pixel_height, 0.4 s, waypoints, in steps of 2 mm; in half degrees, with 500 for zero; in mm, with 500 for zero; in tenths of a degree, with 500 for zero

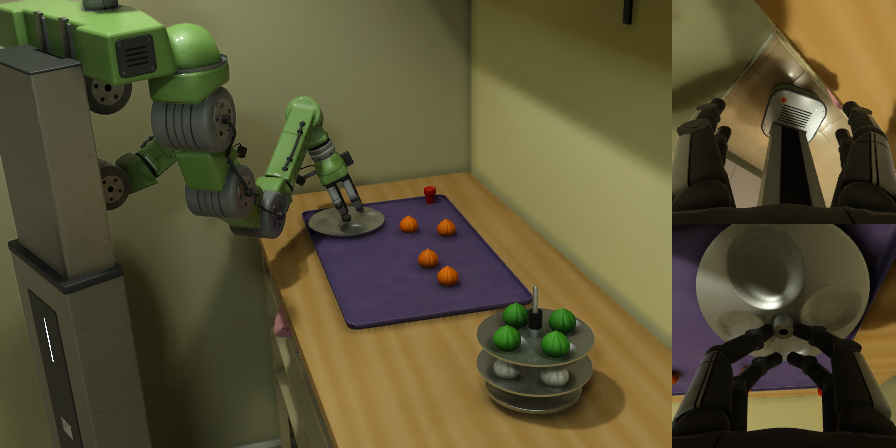R -9 774 1952, 37 93 3, -7 0 100, 18, tips 19 -17 146, 18 17 146, -18 11 144, -18 -10 144. L -304 762 1959, 0 100 0, 83 0 -56, 126, tips 18 74 147, 18 -74 147, -18 -74 147, -18 74 147. Base. Camera 1663, -2 38 92, 100 6 0

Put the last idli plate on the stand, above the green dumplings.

R356190470500500500485t500505498i500491497m500498500r500501499 L225210451 B500500500
